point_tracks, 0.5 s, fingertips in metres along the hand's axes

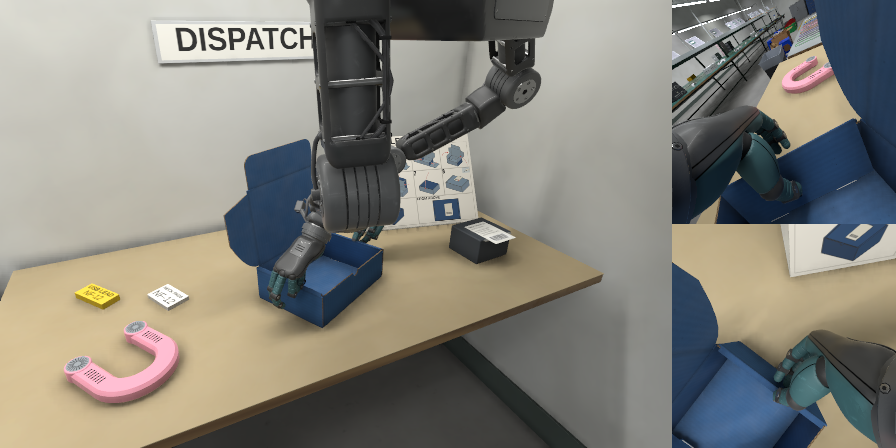R 56 39 1069, -49 82 -28, 27 46 85, 9, tips 15 34 125, 24 58 125, 6 59 125, -10 41 66. L -105 155 883, -12 89 44, 57 -31 76, 49, tips 16 -11 124, 24 -75 125, 6 -75 125, -10 -40 65. Base. Camera 577, 0 -90 -43
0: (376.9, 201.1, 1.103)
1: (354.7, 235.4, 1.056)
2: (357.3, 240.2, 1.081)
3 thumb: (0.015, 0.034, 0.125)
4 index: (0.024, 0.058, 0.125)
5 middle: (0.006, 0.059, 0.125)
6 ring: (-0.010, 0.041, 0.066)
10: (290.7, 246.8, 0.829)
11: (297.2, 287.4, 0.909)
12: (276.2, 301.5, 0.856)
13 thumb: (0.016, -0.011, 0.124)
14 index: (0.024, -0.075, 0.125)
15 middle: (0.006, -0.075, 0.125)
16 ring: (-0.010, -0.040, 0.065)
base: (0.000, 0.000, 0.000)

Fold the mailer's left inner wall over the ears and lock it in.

0: (377.7, 203.8, 1.103)
1: (356.4, 239.4, 1.061)
2: (358.2, 242.5, 1.078)
3 thumb: (0.015, 0.053, 0.118)
4 index: (0.023, 0.058, 0.126)
5 middle: (0.006, 0.058, 0.125)
10: (289.9, 249.2, 0.826)
11: (293.5, 291.8, 0.899)
12: (277.3, 302.5, 0.858)
13 thumb: (0.015, -0.024, 0.124)
16 ring: (-0.010, -0.040, 0.067)
